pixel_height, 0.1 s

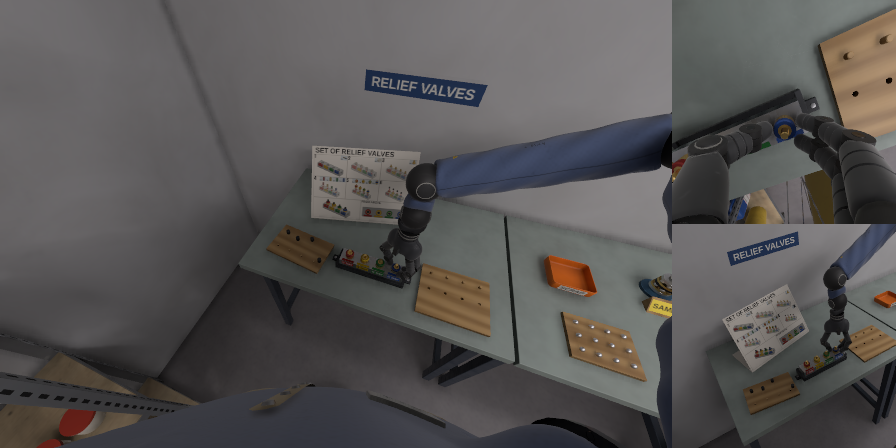R 204 744 433, 0 100 0, 68 0 -73, 29, tips 0 -26 176, 15 25 178, -15 25 178. Base. Camera 819, 0 77 64, 100 0 0

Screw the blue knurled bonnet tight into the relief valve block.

R395265076500488500501t500500500i500500500m500500500 B500500500
